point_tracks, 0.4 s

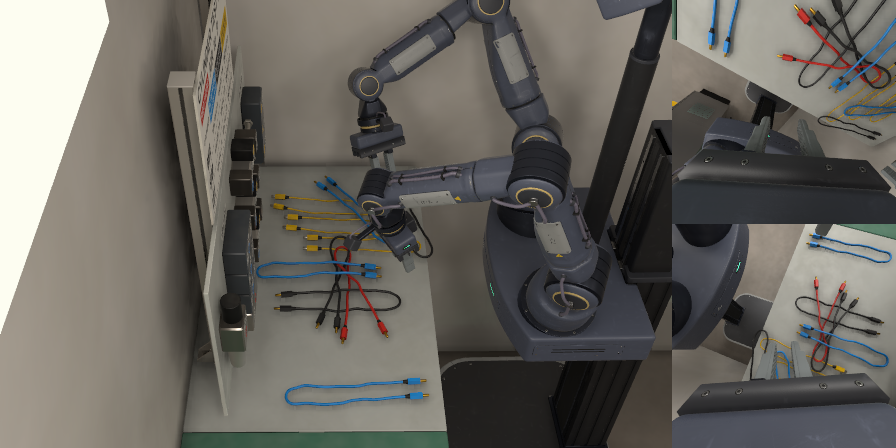R 113 -97 1862, 22 93 31, -90 32 -30, 20. L 138 70 1702, 26 58 77, -46 -62 63, 39. Base. Camera 1466, 0 -71 -71
0: (374.2, 128.7, 1.825)
1: (393.0, 177.4, 1.868)
2: (377.4, 182.7, 1.856)
10: (389.6, 223.4, 1.610)
11: (394.7, 248.1, 1.721)
12: (409.5, 266.8, 1.683)
base: (0.000, 0.000, 0.000)

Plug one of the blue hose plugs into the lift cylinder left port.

0: (352.2, 158.9, 1.829)
1: (379.2, 200.8, 1.880)
2: (368.0, 209.9, 1.859)
10: (393.5, 237.8, 1.593)
11: (399.6, 258.9, 1.706)
12: (417.5, 276.4, 1.671)
